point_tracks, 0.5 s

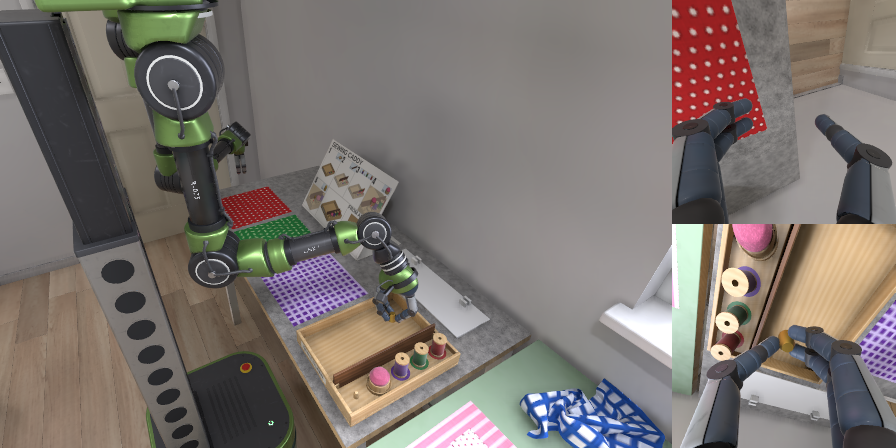R 140 219 933, 0 83 56, -85 -30 43, 8, tips 0 -12 145, 12 13 147, -12 12 147. L -408 -257 1641, -12 57 81, -27 -81 52, 69, tips 0 44 146, 12 -43 146, -12 -43 146. Base. Camera 837, 0 -83 -56
0: (397.7, 276.6, 0.866)
1: (398.3, 316.2, 0.927)
2: (387.7, 311.6, 0.939)
3: (0.000, -0.012, 0.145)
4: (0.012, 0.013, 0.147)
5: (-0.012, 0.012, 0.147)
10: (236.3, 141.5, 1.544)
11: (237.4, 155.0, 1.665)
12: (240.4, 170.2, 1.618)
13: (0.000, 0.044, 0.146)
14: (0.012, -0.043, 0.146)
15: (-0.012, -0.043, 0.146)
base: (0.000, 0.000, 0.000)

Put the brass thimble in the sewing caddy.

0: (367.7, 321.4, 0.770)
1: (367.7, 363.0, 0.830)
2: (361.9, 356.5, 0.843)
3: (0.000, -0.007, 0.143)
4: (0.012, 0.008, 0.145)
5: (-0.012, 0.009, 0.145)
10: (236.4, 141.6, 1.544)
11: (237.4, 155.0, 1.665)
12: (240.4, 170.3, 1.618)
13: (0.000, 0.044, 0.145)
